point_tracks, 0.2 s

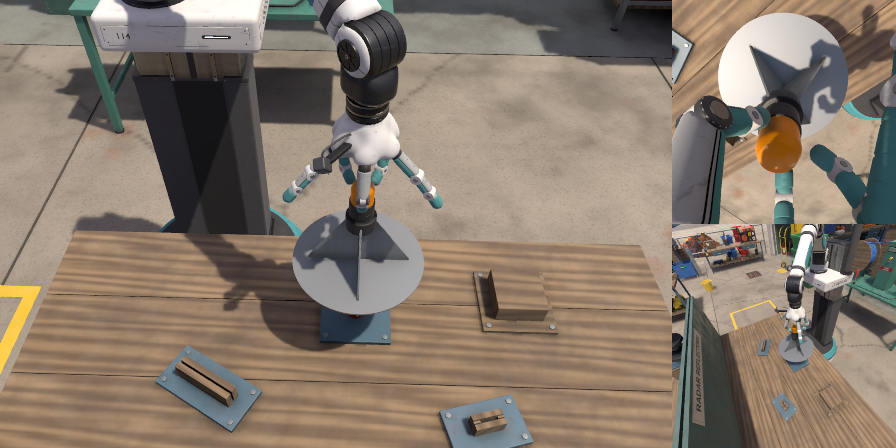R 42 -55 890, -1 67 74, 5 -74 67, 50, tips 0 -33 146, 112 -36 129, 20 27 146, -19 27 146, -113 -36 129. Base. Camera 976, 1 -67 -74
0: (365.1, 127.9, 0.801)
1: (361.1, 204.3, 0.866)
2: (362.0, 173.2, 0.913)
3: (0.000, -0.033, 0.146)
4: (0.112, -0.036, 0.129)
5: (0.020, 0.027, 0.146)
6: (-0.019, 0.027, 0.146)
7: (-0.113, -0.036, 0.129)
base: (0.000, 0.000, 0.000)

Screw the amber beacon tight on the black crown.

0: (365.5, 127.6, 0.800)
1: (369.5, 200.1, 0.871)
2: (354.2, 176.5, 0.907)
3: (0.000, -0.025, 0.146)
5: (0.015, 0.021, 0.146)
6: (-0.015, 0.021, 0.146)
7: (-0.113, -0.037, 0.129)
